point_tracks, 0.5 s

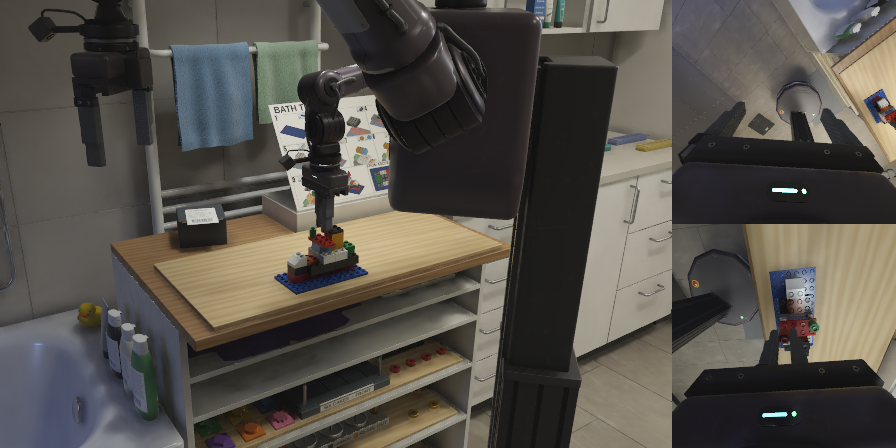R -25 -2 1348, -1 94 35, -56 -29 77, 14. L -280 -102 820, -1 94 35, 21 -34 92, 110. Base. Camera 618, 1 -94 -35
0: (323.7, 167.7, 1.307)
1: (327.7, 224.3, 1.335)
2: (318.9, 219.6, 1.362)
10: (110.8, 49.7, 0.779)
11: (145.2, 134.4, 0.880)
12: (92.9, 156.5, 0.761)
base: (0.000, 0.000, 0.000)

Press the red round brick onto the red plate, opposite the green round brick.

0: (324.2, 178.0, 1.314)
1: (326.4, 233.0, 1.348)
2: (321.2, 230.1, 1.364)
10: (110.1, 50.2, 0.779)
11: (144.6, 134.8, 0.880)
12: (92.2, 157.0, 0.761)
